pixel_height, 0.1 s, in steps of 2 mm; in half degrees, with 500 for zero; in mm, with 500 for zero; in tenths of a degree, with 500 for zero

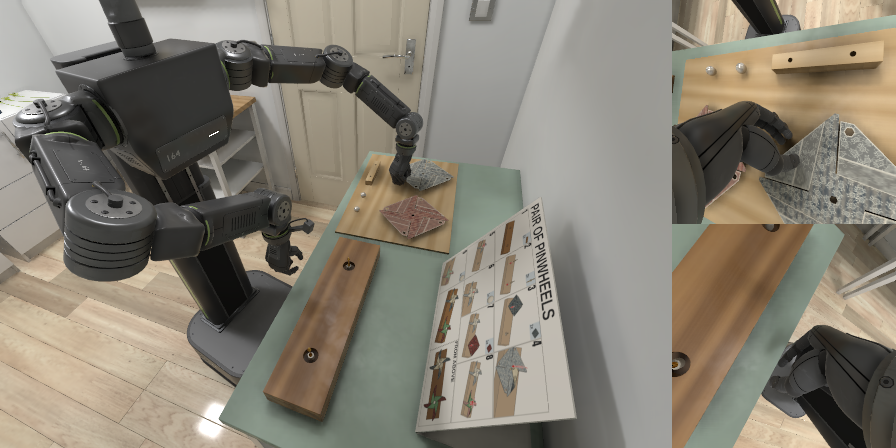R -136 600 519, 32 80 51, -42 60 -68, 8, tips 12 25 105, 13 54 105, 5 37 62, -8 34 56, -18 33 50. L 203 642 933, 48 85 23, 76 -53 37, 22, tips 13 -22 104, 20 -56 105, 5 -57 106, -8 -34 55, -18 -33 49. Base. Camera 1438, -4 67 74, 100 6 0

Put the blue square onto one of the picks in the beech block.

R297262419t500500500i499500500m500500500r500500500l500500500 L405178394500500500500t500500500m500501500r500500500l500500500 B500500500
